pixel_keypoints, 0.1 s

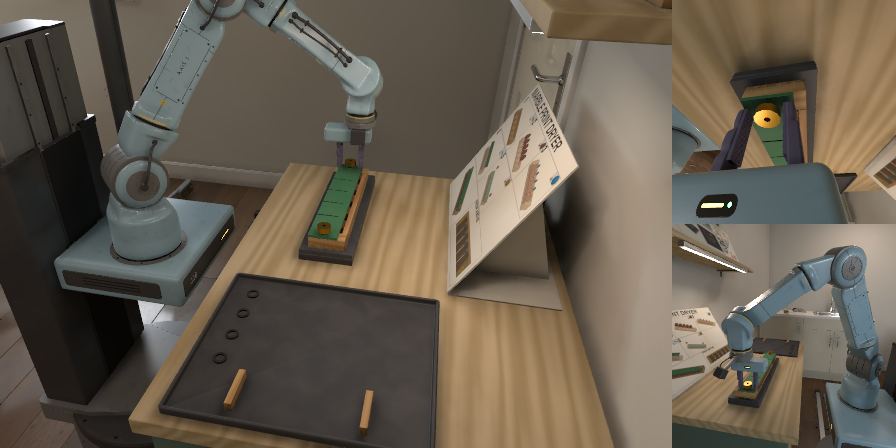R 51 -146 1203, -2 85 53, 99 9 -10, 37. Base. Camera 575, 2 -85 -53

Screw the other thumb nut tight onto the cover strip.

R522331507509406497531401516 B500500500
